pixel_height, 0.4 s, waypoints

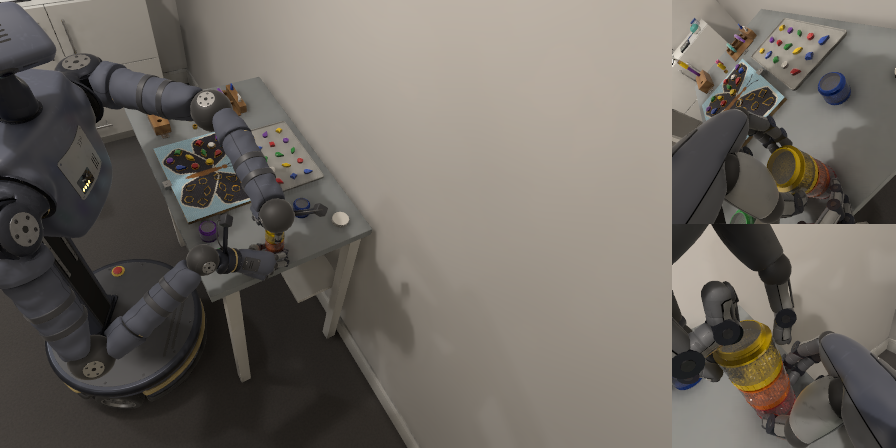R -57 999 654, 26 65 72, 94 0 -34, 40, tips 15 17 124, 24 73 125, 5 71 125, -10 43 56, -22 42 51. L -55 921 666, 0 100 0, 27 0 -96, 47, tips 15 -15 124, 23 -78 126, 6 -77 126, -10 -40 66, -22 -40 59. Base. Camera 1021, 9 79 60, 99 -11 0

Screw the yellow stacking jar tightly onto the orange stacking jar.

R273250021500500500485t503542485i497476492m500479491r500500500l500500500 L274229099500502500481t501475495i499513498m500513496r500500497l501500498 B500500500
